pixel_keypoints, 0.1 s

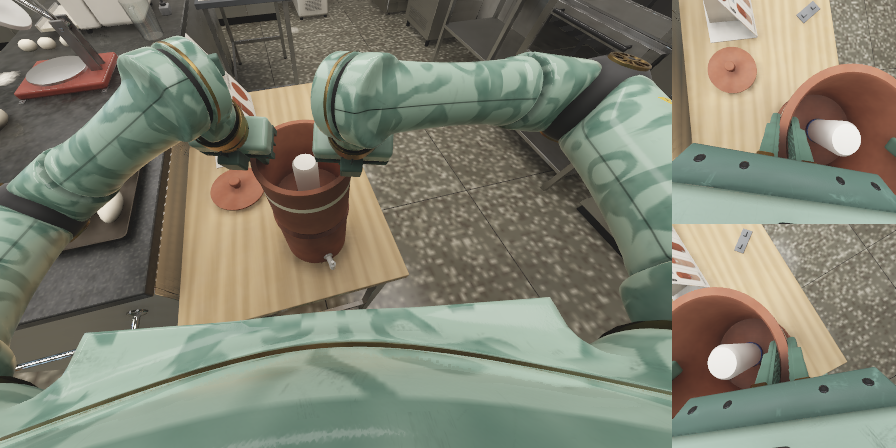R 26 -117 427, 2 1 100, 100 5 -2, 12. L -148 -128 432, 3 1 100, 100 6 -3, 13. Base. Camera 648, 0 -48 -88

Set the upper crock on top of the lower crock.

R519372501509407500519408501 L387361499426400499415399499
